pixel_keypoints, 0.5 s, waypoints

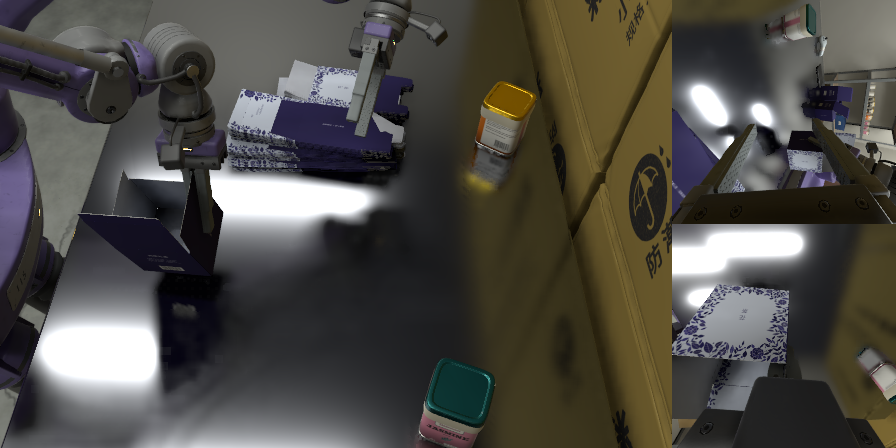R -183 -2 953, 1 81 59, 99 8 -13, 1. L 33 -151 1019, -26 96 -6, -16 -11 -98, 80. Camera 877, 2 -62 -78

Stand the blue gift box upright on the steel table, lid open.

R349392573345514533357515536 L542232500
